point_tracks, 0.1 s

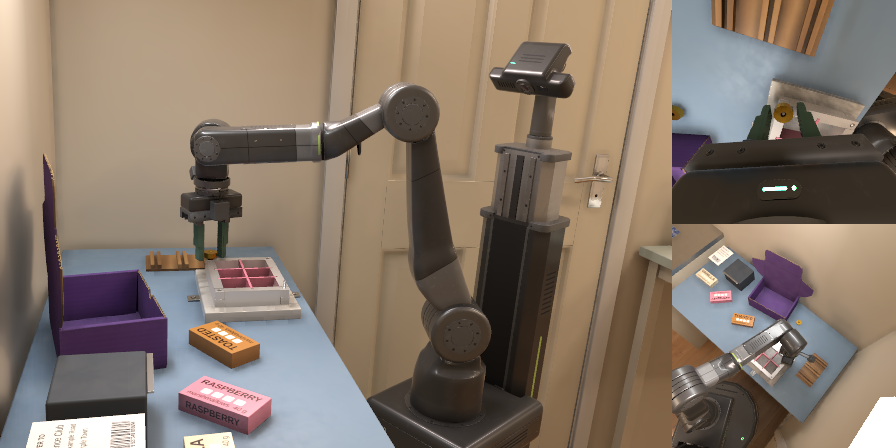R -248 56 1331, -7 96 27, 81 -11 58, 36. Base. Camera 487, 7 -96 -26
0: (210.8, 192.5, 1.299)
1: (196.6, 253.4, 1.315)
2: (222.5, 249.7, 1.348)
base: (0.000, 0.000, 0.000)

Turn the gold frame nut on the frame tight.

0: (210.9, 192.5, 1.299)
1: (201.0, 255.1, 1.307)
2: (218.1, 248.1, 1.356)
